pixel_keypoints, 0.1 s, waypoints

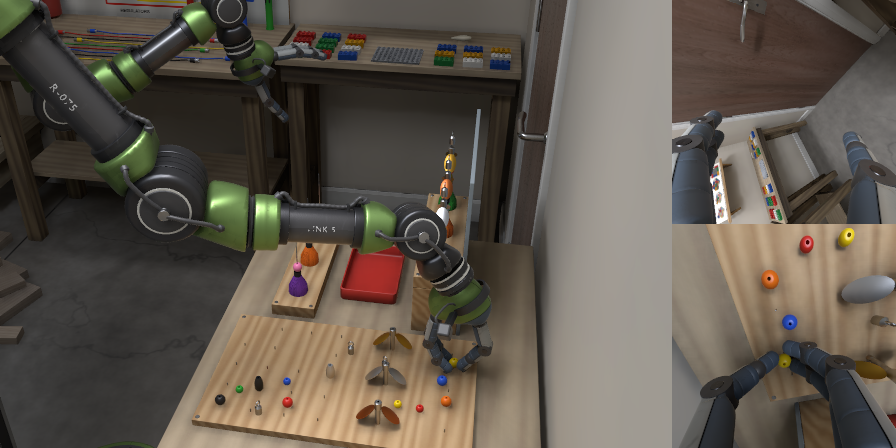R 181 210 1178, 1 84 54, -95 -17 28, 6, tips 0 -14 145, 12 7 147, -12 12 147. L -74 -286 1578, 77 29 57, -51 82 26, 126, tips 0 75 145, 12 -74 147, -12 -74 147. Base. Camera 826, -1 -85 -53

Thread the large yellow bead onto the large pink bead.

R623598493624693494609689493t500501500i500500500m500497499 L415256500446337500481246500 B500501500
